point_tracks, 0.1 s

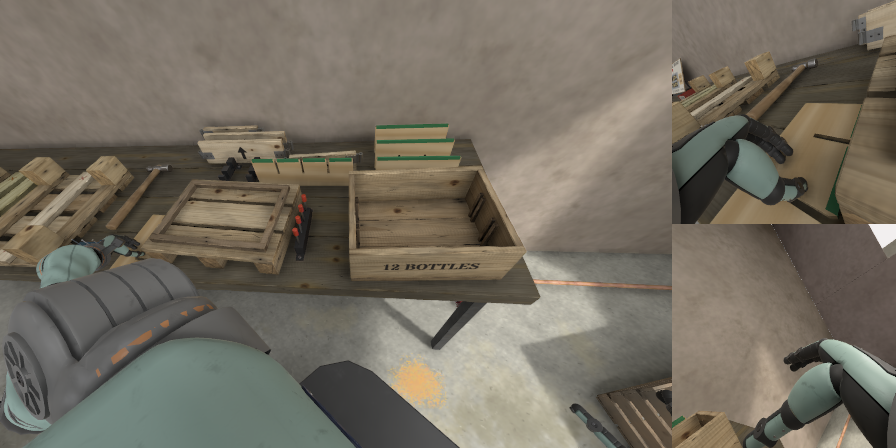R 365 231 319, -7 -69 72, 93 -30 -20, 81, tips 13 -10 103, 18 89 104, 3 90 105. L -577 73 733, 29 28 92, 73 56 -40, 29, tips 13 -19 104, 18 -60 106, 4 -60 105. Base. Head 40 46. Camera 1369, -8 -63 -77
0: (739.5, 563.3, 0.233)
1: (578.7, 411.9, 0.329)
2: (670.8, 399.3, 0.309)
3: (0.013, -0.010, 0.103)
4: (0.018, 0.089, 0.104)
5: (0.003, 0.090, 0.105)
10: (87.6, 238.9, 0.623)
11: (140.1, 253.2, 0.723)
12: (133.2, 243.2, 0.743)
13: (0.013, -0.019, 0.104)
14: (0.018, -0.060, 0.106)
15: (0.004, -0.060, 0.105)
base: (0.000, 0.000, 0.000)
head: (0.700, 0.799)

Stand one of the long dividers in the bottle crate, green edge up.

0: (738.8, 562.8, 0.233)
1: (578.1, 411.5, 0.329)
2: (670.2, 398.9, 0.309)
10: (80.8, 249.1, 0.611)
11: (135.4, 262.9, 0.710)
12: (128.2, 251.8, 0.731)
13: (0.009, -0.015, 0.105)
15: (0.003, -0.060, 0.105)
